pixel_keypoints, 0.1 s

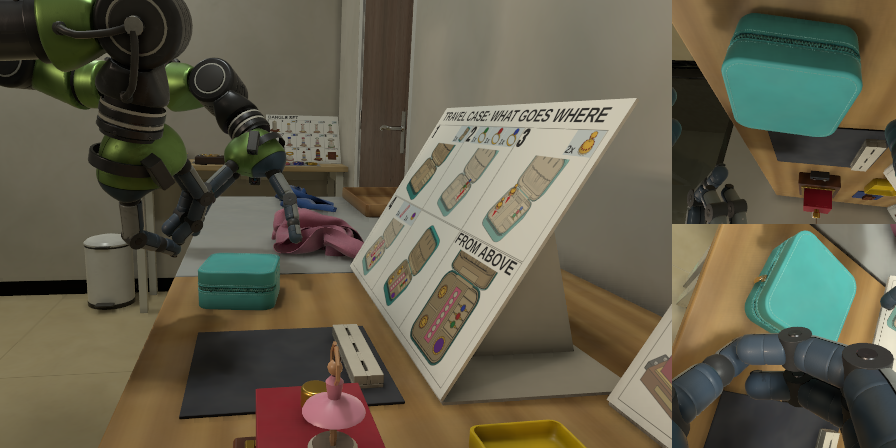R -173 8 602, 20 63 75, 68 -64 36, 0, tips 0 -26 146, 12 -15 128, -12 -15 127. L -128 5 724, -8 93 -35, 100 9 2, 126, tips 0 73 146, 12 -71 147, -12 -71 147. Base. Camera 1040, 3 -98 -20

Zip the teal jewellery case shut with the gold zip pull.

R303397500t500500500i500494491m500493491 L420414495458535494358521495t500496500i500505500m500504500 B500500500
